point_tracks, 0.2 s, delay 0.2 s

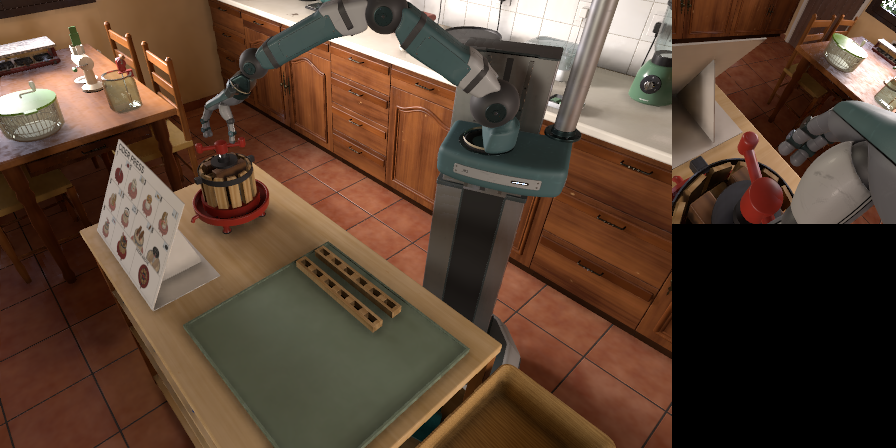R -330 -250 1300, -7 90 44, -87 -27 42, 76, tips 15 1 125, 21 92 125, 4 92 126. Base. Camera 1715, -2 -78 -63
0: (216.7, 91.2, 1.248)
1: (231.5, 137.9, 1.281)
2: (205.7, 131.4, 1.320)
3: (0.015, 0.001, 0.125)
4: (0.021, 0.092, 0.125)
5: (0.004, 0.092, 0.126)
base: (0.000, 0.000, 0.000)

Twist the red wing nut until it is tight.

0: (215.8, 87.1, 1.241)
1: (230.6, 134.2, 1.273)
2: (204.7, 127.7, 1.313)
4: (0.021, 0.092, 0.126)
